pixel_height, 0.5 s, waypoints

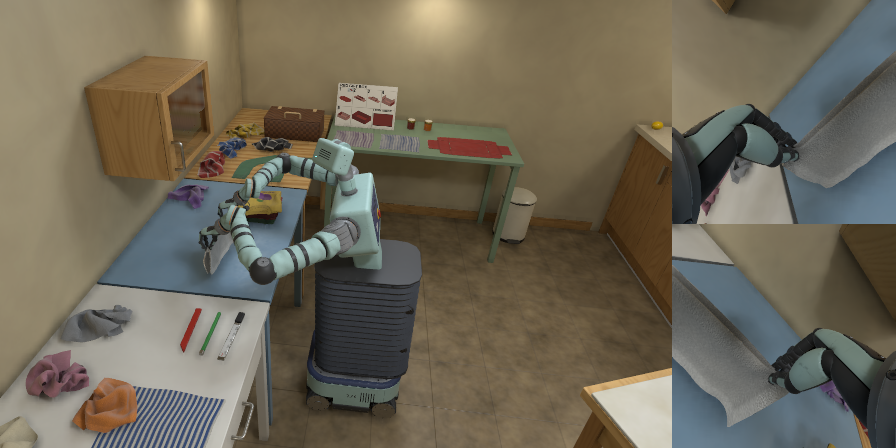R -423 1096 1722, -16 99 2, -98 -16 10, 1, tips 13 29 104, 18 43 106, 4 43 106. L -449 1092 1521, -16 99 1, 98 16 -10, 1, tips 12 -29 105, 18 -43 106, 3 -43 106. Base. Camera 1227, 3 54 84, 100 -5 0

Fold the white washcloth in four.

R211216139501500509499t505537478i496473484m500486491 L193243142501500509499t506459476i496527484m502514491 B500500500
